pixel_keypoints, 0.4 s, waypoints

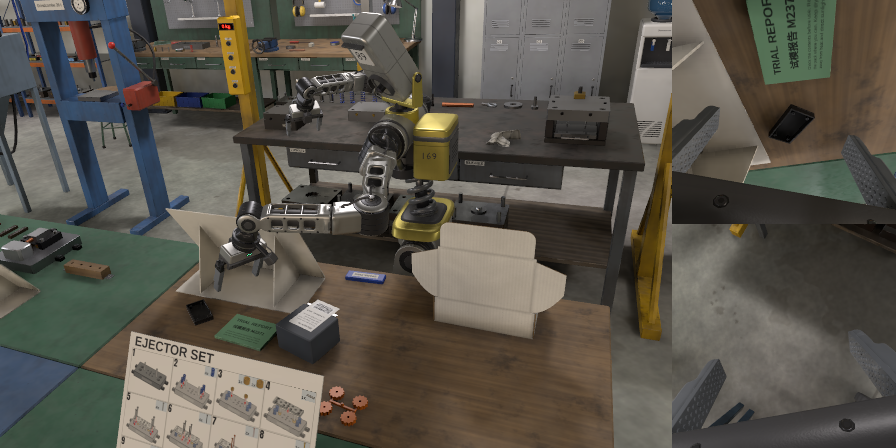R -126 -366 2182, -9 58 81, 94 -22 26, 110. L -258 142 1469, -26 76 59, -71 26 -65, 110. Base. Camera 939, -8 -89 -46

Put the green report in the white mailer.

R468324500 L409567506385635499414595511 B500500500
